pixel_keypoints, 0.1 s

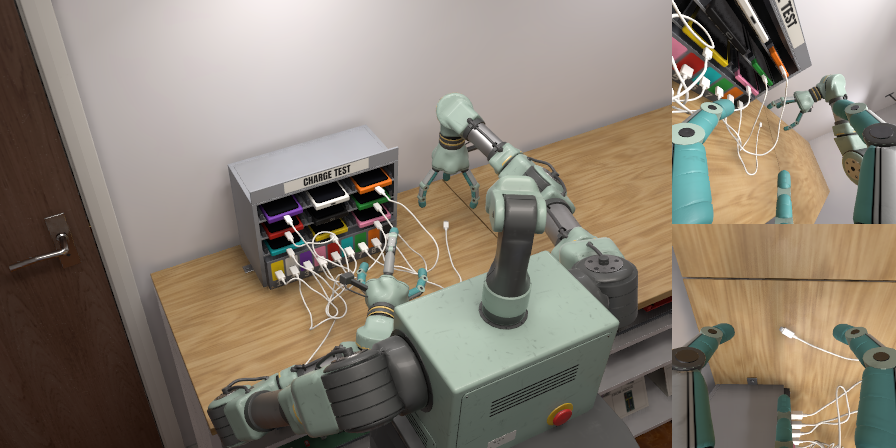R 272 -74 1824, 4 75 66, -8 66 -75, 122, tips 0 -69 147, 59 34 147, -60 35 147. L 118 72 1543, 18 -65 74, -3 -76 -65, 121, tips 0 68 147, 60 -35 147, -59 -34 147. Base. Camera 1253, -3 -75 -66

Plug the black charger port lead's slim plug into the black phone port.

R613397503609433499610481507t500505500i490494500m510494500 L548613500556516504555583497t500495500i490506500m511506500 B500500500
